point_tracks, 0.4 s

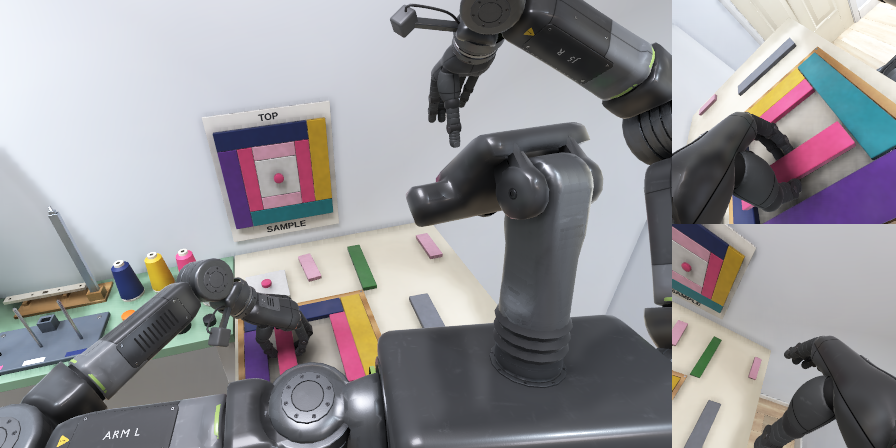R 177 -159 636, 7 84 54, -3 -54 84, 96, tips 15 -12 123, 21 106 124, 4 106 125, -13 107 122, -28 104 102. L -95 240 749, 6 81 58, -97 18 -14, 30, tips 15 -23 124, 24 -68 126, 6 -68 125, -10 -43 56, -22 -42 50. Base. Camera 640, -7 -83 -55
0: (449.9, 45.9, 0.571)
1: (453.9, 138.5, 0.588)
2: (434.8, 114.6, 0.685)
3: (0.015, -0.012, 0.123)
4: (0.021, 0.106, 0.124)
5: (0.004, 0.106, 0.125)
6: (-0.013, 0.107, 0.122)
7: (-0.028, 0.104, 0.102)
10: (276.1, 305.0, 0.680)
11: (272.5, 351.1, 0.746)
12: (298.3, 345.3, 0.753)
13: (0.015, -0.023, 0.124)
14: (0.024, -0.068, 0.126)
15: (0.006, -0.068, 0.125)
16: (-0.010, -0.043, 0.056)
17: (-0.022, -0.042, 0.050)
base: (0.000, 0.000, 0.000)

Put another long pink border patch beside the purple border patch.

0: (450.0, 45.9, 0.571)
1: (453.9, 138.5, 0.588)
2: (434.8, 114.6, 0.685)
10: (277.0, 309.1, 0.685)
11: (277.0, 354.3, 0.751)
12: (295.0, 350.4, 0.756)
13: (0.017, -0.035, 0.122)
14: (0.023, -0.062, 0.124)
15: (0.006, -0.063, 0.123)
17: (-0.022, -0.042, 0.051)
